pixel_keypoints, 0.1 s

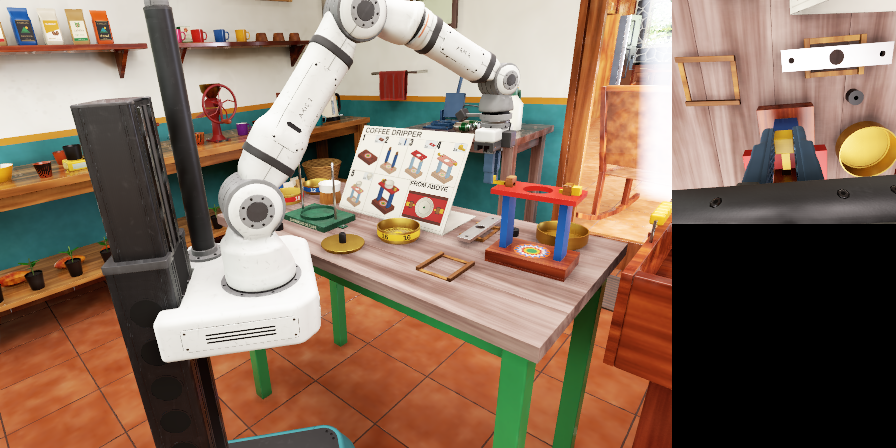R 376 -114 1006, 6 93 36, 68 -30 67, 17. Base. Camera 477, -6 -93 -36

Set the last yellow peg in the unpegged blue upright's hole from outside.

R657355499650431502656428496 B500500500
